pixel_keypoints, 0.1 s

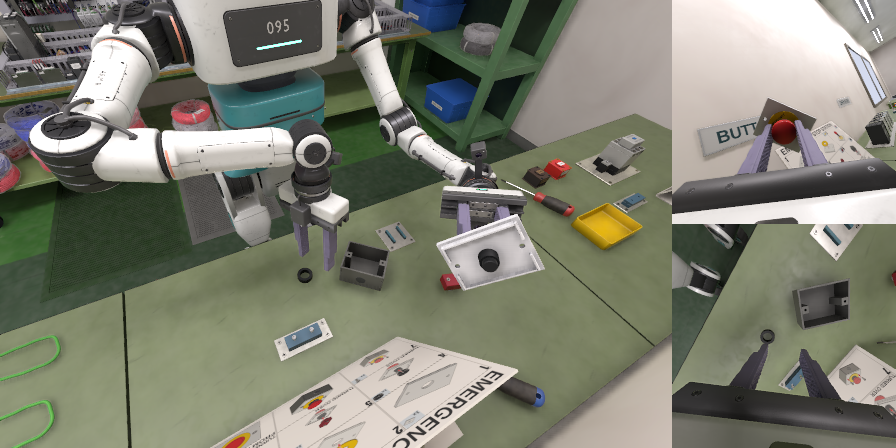R -42 69 639, 0 75 66, 81 39 -44, 58. L 206 27 409, -34 43 -83, -94 -11 32, 41. Base. Camera 638, 3 -65 -76

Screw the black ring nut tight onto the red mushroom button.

R469499536459542539485567546 L643477500629524495669532503 B500500500
